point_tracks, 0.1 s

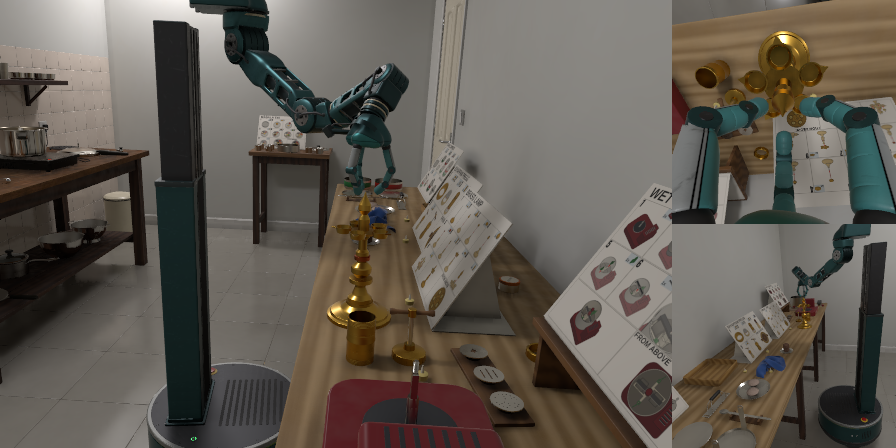R 67 -84 1135, -4 96 26, 64 -17 75, 37, tips 0 -27 153, 23 14 152, -23 13 152. Base. Camera 535, 4 -96 -26
0: (368.1, 132.3, 1.104)
1: (357.2, 187.4, 1.114)
2: (372.2, 184.4, 1.157)
3: (0.000, -0.027, 0.153)
4: (0.023, 0.014, 0.152)
5: (-0.023, 0.013, 0.152)
base: (0.000, 0.000, 0.000)

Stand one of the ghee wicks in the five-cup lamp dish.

0: (368.4, 128.9, 1.102)
1: (358.5, 184.4, 1.110)
2: (371.4, 181.2, 1.156)
4: (0.023, 0.013, 0.152)
